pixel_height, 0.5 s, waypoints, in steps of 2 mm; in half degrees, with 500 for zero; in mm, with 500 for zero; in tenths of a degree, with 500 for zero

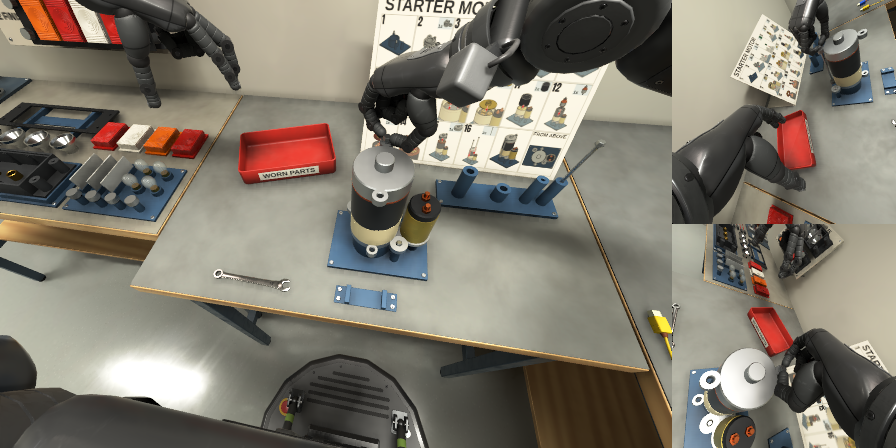R 64 247 296, -8 99 8, -70 -11 71, 0, tips 17 34 106, 19 56 108, 7 43 66, -10 41 59, -21 40 53. L -203 202 359, 1 100 0, -91 1 -42, 94, tips 15 8 124, 24 -101 125, 6 -102 125, -10 -41 66, -21 -39 59. Base. Camera 1266, -2 84 54, 100 3 0

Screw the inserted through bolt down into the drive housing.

R386140509502548500499t502508496i502491495m500501498r499502498l499502497 L192087532500500500500t500500500i500501500m500500500r500500500l500500500 B500500500
